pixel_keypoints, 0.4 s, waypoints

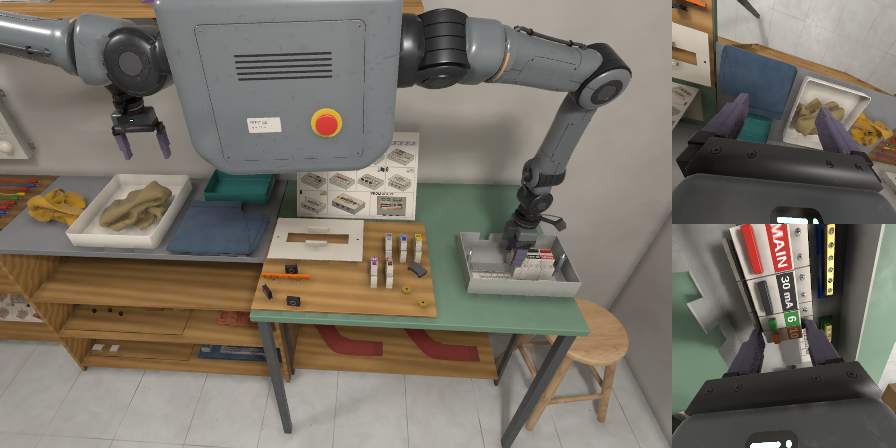R 526 89 1209, 2 76 64, -8 64 -76, 58. L -508 -191 1101, 3 77 64, -100 3 0, 94. Base. Camera 926, -3 -77 -64

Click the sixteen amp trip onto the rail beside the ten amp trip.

R685479481668515482679542481
